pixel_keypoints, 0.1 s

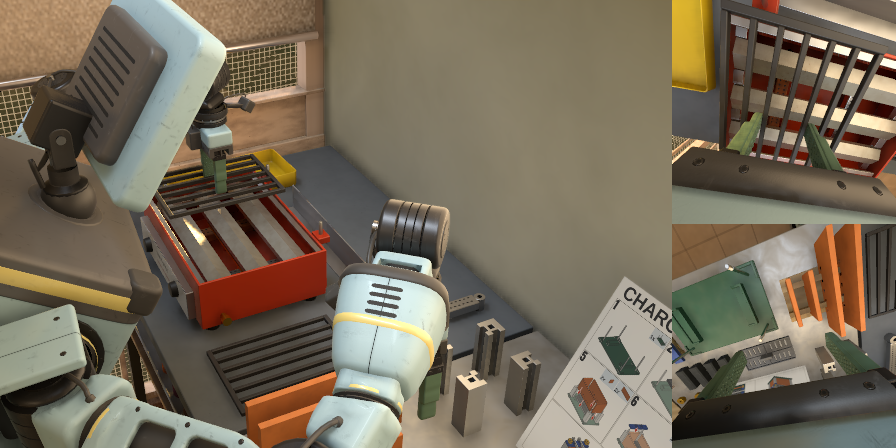R 85 188 1030, 0 85 53, -37 -49 79, 110. L -235 -87 1612, 0 85 52, 45 46 -76, 60. Base. Camera 943, 0 -85 -53

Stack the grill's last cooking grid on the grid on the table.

R572610500 L381353471392452474380428470 B500500500
